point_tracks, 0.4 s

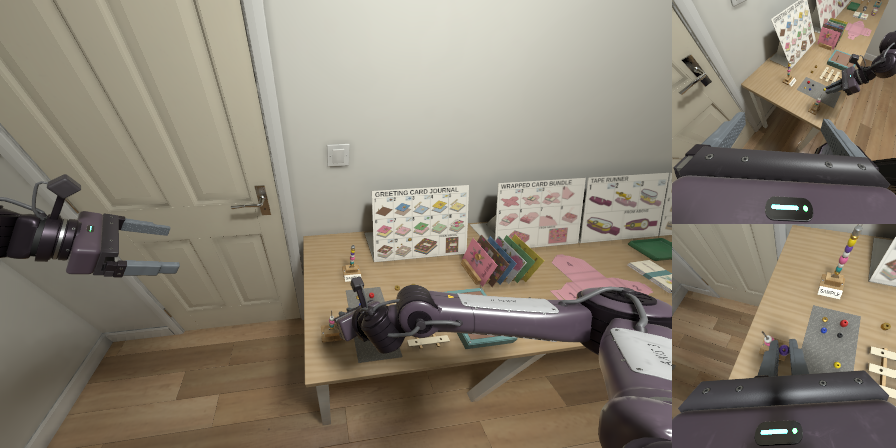R 29 251 625, -30 24 92, 88 -30 36, 15. L -335 46 442, 62 18 77, 59 55 -60, 110. Base. Camera 734, 0 -78 -63
0: (363.2, 319.9, 0.514)
1: (339.9, 315.6, 0.619)
2: (350.6, 310.1, 0.631)
10: (72.8, 238.9, 0.350)
11: (169.7, 268.6, 0.403)
12: (160.9, 228.0, 0.481)
base: (0.000, 0.000, 0.000)

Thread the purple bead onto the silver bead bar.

0: (347.3, 309.4, 0.513)
1: (327.6, 306.9, 0.618)
2: (333.8, 303.4, 0.626)
10: (72.7, 238.9, 0.350)
11: (169.5, 268.5, 0.404)
12: (160.7, 227.9, 0.481)
